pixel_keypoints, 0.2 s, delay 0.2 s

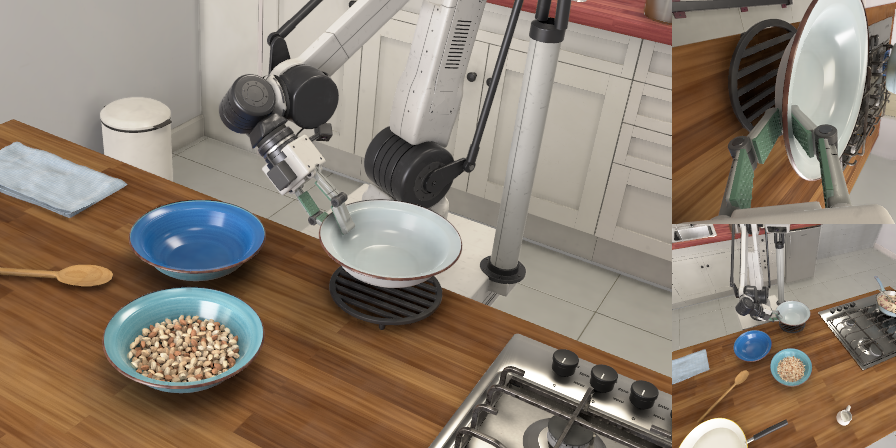R 11 8 1403, 61 79 0, 59 -45 -68, 5. Base. Camera 834, 6 -85 -52

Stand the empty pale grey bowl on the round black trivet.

R460425507502518504510510507
